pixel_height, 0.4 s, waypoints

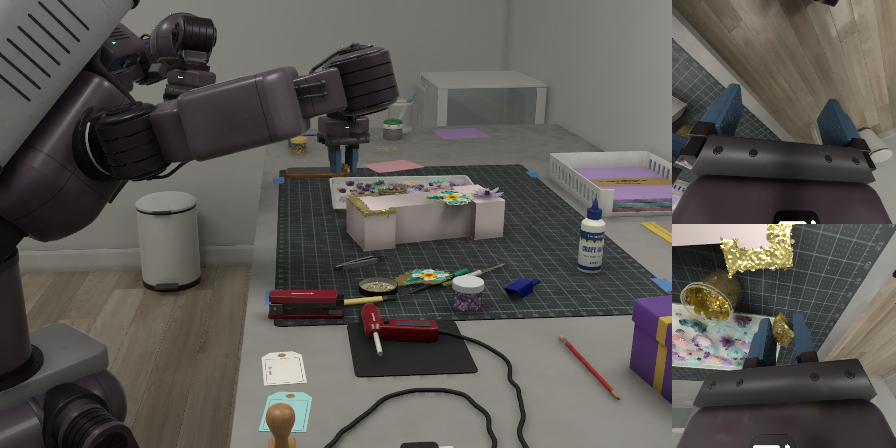R 12 390 1567, -1 100 0, -92 -1 -40, 24. L -304 294 1569, -12 98 -14, -75 0 66, 94. Camera 514, 0 31 95, 100 1 0

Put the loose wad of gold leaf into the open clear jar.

R385162124500517500499 L187120221500500500500
